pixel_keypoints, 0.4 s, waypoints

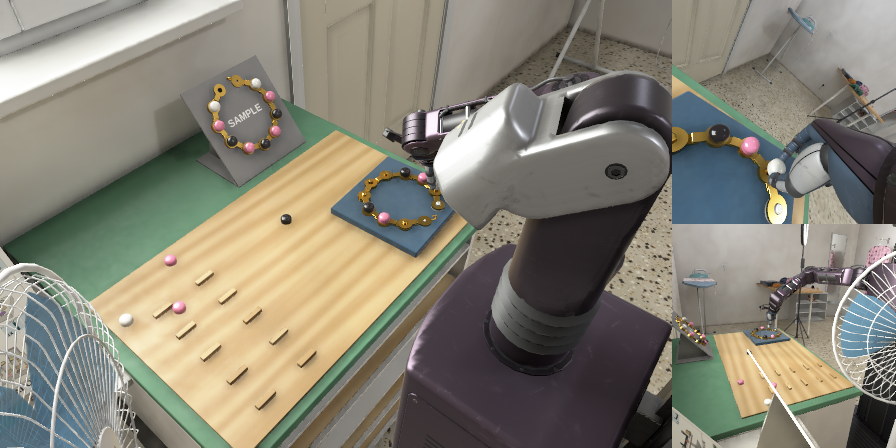R 212 -89 1118, 0 70 71, 74 -49 47, 8, tips 12 26 104, 13 55 105, 6 38 53, -8 36 47, -18 35 43. Base. Camera 793, 0 -70 -71

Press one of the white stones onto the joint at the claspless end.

R608367503596441504603434501t501511497i502489497m500500500r500498502l501499501 B500500500
